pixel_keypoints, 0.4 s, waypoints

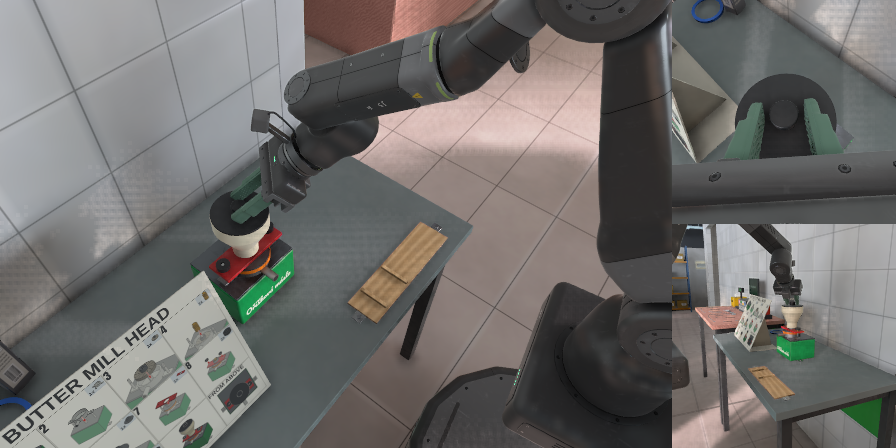R -153 -31 813, -74 50 45, -15 -77 61, 36. Base. Camera 868, 3 -62 -78

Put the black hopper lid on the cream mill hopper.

R464398484410494472408430499 B500500500
